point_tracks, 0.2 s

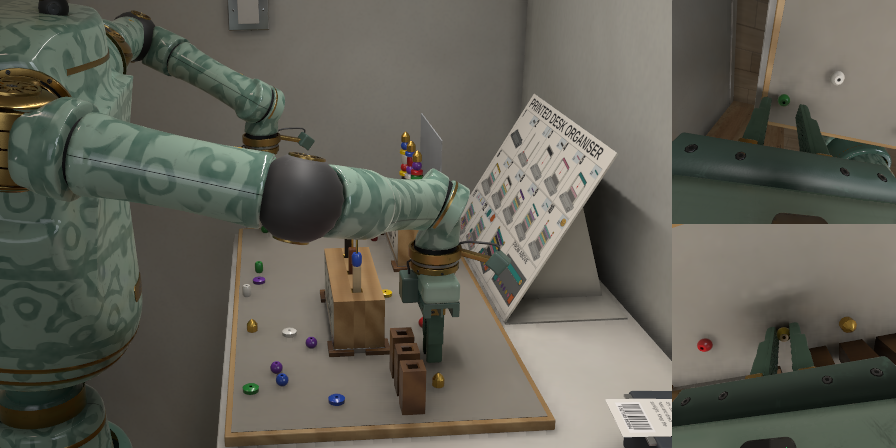R 132 171 1235, 1 94 34, 9 34 -94, 15. L -135 -21 1703, 1 94 35, 8 34 -94, 32. Camera 1412, -1 -94 -34
0: (433.5, 266.8, 1.194)
1: (429.0, 342.1, 1.251)
2: (433.8, 354.1, 1.218)
10: (261.0, 150.3, 1.662)
11: (263.7, 216.4, 1.679)
12: (263.5, 207.3, 1.727)

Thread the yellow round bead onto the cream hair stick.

0: (432.9, 246.7, 1.186)
1: (429.5, 325.9, 1.236)
2: (432.3, 332.4, 1.217)
10: (260.9, 150.2, 1.662)
11: (263.6, 216.4, 1.679)
12: (263.4, 207.3, 1.728)
